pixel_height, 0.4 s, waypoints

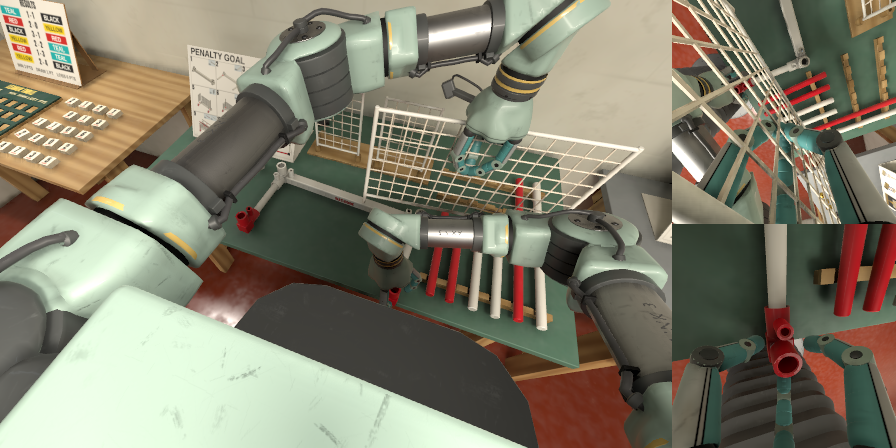R 137 648 241, 21 97 -10, 56 -21 -81, 52, tips 0 -34 147, 29 17 146, -30 17 147. L 244 366 369, 0 100 0, 27 0 96, 0, tips 0 6 146, 6 -1 146, -4 -1 145. Base. Head 20 56. Camera 701, 0 83 56, 100 0 0

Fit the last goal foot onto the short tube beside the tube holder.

R392292029511500524499t500500500i500500500m500501500 L469167335500500500524t500481488i474513480m524513481 B500500500 E500500
